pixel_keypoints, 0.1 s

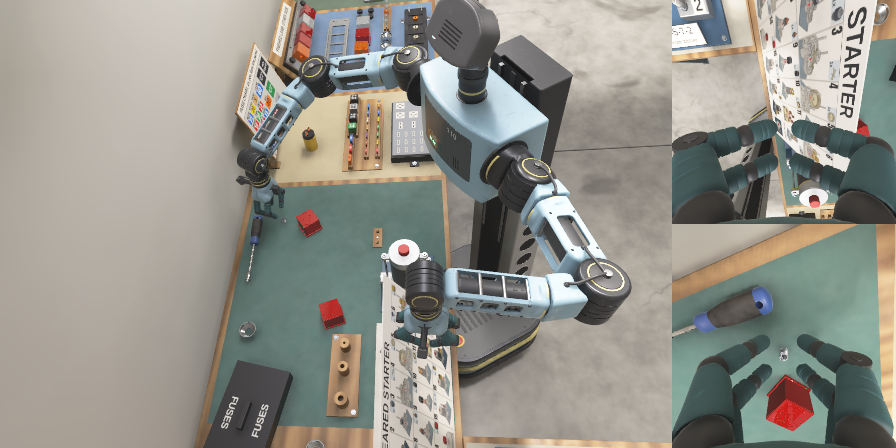R -199 -48 1677, 16 58 80, 39 -78 49, 27, tips 18 -22 131, 19 21 131, -19 22 131, -19 -21 131. L 188 234 1099, 16 58 80, -97 -6 23, 11, tips 19 14 109, 19 -14 109, -19 -13 109, -19 13 109. Base. Camera 2124, -16 -58 -80

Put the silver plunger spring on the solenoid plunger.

R426440501432487500440466502t500500500i500500500m500501499r500499499 L588628500581666501599669499i500500500m500501499r500500500 B500500500
